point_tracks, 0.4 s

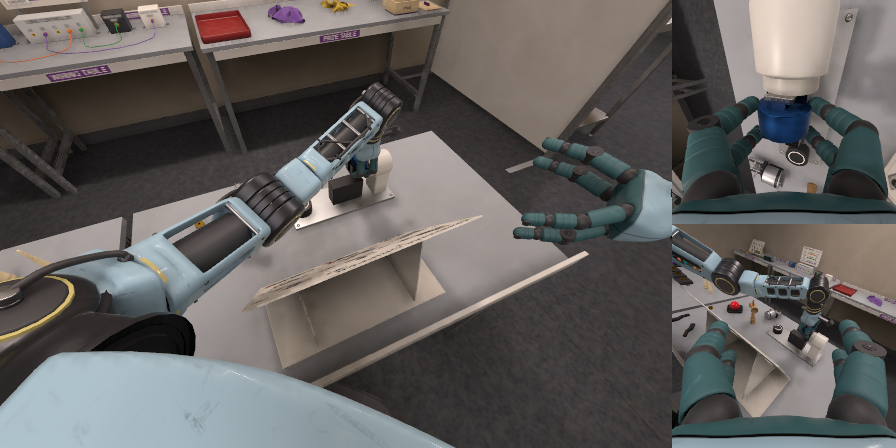R 282 -49 355, -84 -29 46, 47 -82 33, 112, tips 19 -66 131, 19 66 131, -19 66 131, -19 -66 131. L 58 -170 719, -13 28 95, 36 91 -22, 50, tips 19 33 130, 19 -33 131, -19 -29 131, -19 29 130. Base. Camera 1439, 0 -59 -81
0: (661.9, 210.8, 0.300)
1: (528.3, 226.5, 0.333)
2: (547.7, 152.9, 0.377)
3: (0.019, -0.066, 0.131)
4: (0.019, 0.066, 0.131)
5: (-0.019, 0.066, 0.131)
6: (-0.019, -0.066, 0.131)
10: (366.3, 136.6, 0.605)
11: (360.5, 173.2, 0.711)
12: (351.1, 152.0, 0.726)
13: (0.019, 0.033, 0.130)
14: (0.019, -0.033, 0.131)
15: (-0.019, -0.029, 0.131)
16: (-0.019, 0.029, 0.130)
base: (0.000, 0.000, 0.000)

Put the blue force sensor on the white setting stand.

0: (662.2, 210.8, 0.300)
1: (528.5, 226.6, 0.333)
2: (547.8, 152.9, 0.377)
10: (365.8, 143.4, 0.620)
11: (359.2, 176.0, 0.728)
12: (351.7, 159.5, 0.740)
13: (0.019, 0.016, 0.127)
14: (0.019, -0.007, 0.124)
15: (-0.019, -0.005, 0.123)
16: (-0.019, 0.004, 0.123)
base: (0.000, 0.000, -0.001)
